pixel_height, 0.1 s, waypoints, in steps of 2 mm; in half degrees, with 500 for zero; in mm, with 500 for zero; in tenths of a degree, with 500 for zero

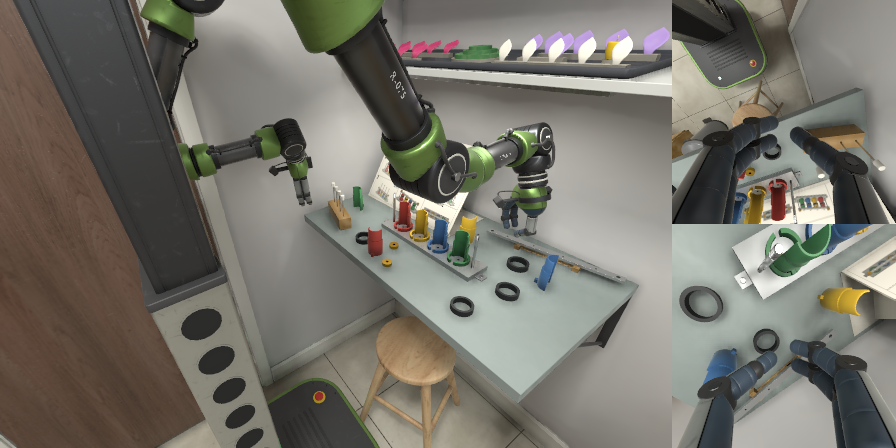R 436 485 724, 4 95 32, -16 -31 94, 14, tips 0 -16 145, 12 15 146, -12 15 146. L -129 448 907, 7 99 8, -9 -7 99, 13, tips 0 15 146, 12 -15 147, -12 -14 147. Base. Camera 1484, -4 52 85, 100 8 0

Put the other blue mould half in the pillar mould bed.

R545240495481441485500t500500500i500498500m500499500 L305197518500500500499t500499499i500500500m500500499 B501500500
